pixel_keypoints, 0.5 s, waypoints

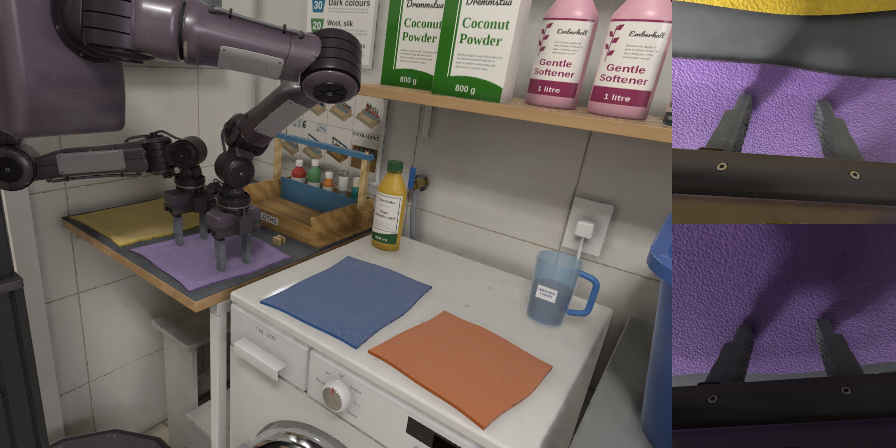R -225 82 1038, -8 93 35, 68 -20 71, 55. L -350 32 1143, -8 93 35, 68 -21 71, 55. Base. Camera 1321, 8 -93 -35

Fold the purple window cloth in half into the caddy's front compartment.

R398479501384562503410549499 L354448501367515499343524503 B500500500
